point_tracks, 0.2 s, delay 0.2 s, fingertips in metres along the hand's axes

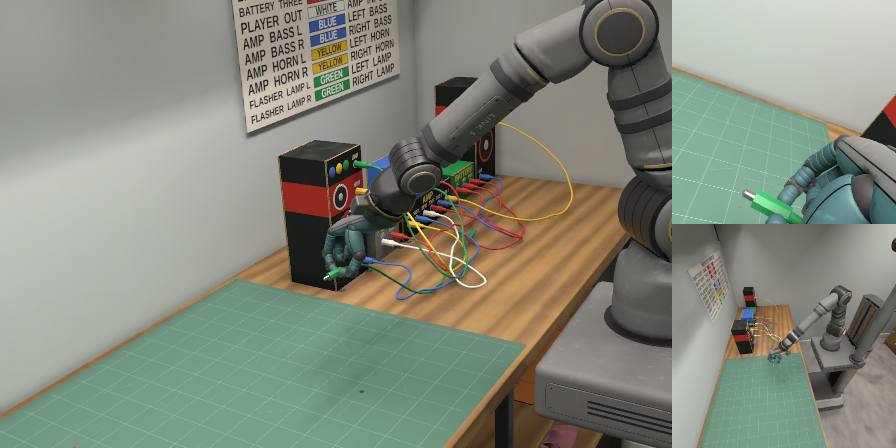R 3 80 1214, -19 97 13, -57 -21 79, 3, tips 15 27 90, 15 48 92, 5 38 54. Base. Camera 664, -7 -93 -35
0: (352.4, 197.9, 1.199)
1: (341.6, 278.1, 1.205)
2: (332.9, 274.1, 1.223)
3 thumb: (0.015, 0.027, 0.090)
4 index: (0.015, 0.048, 0.092)
5 middle: (0.005, 0.038, 0.054)
base: (0.000, 0.000, 0.000)

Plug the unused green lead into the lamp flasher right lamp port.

0: (323.3, 177.7, 1.096)
1: (320.5, 266.0, 1.104)
2: (311.9, 263.1, 1.120)
3 thumb: (0.016, 0.031, 0.088)
4 index: (0.015, 0.045, 0.090)
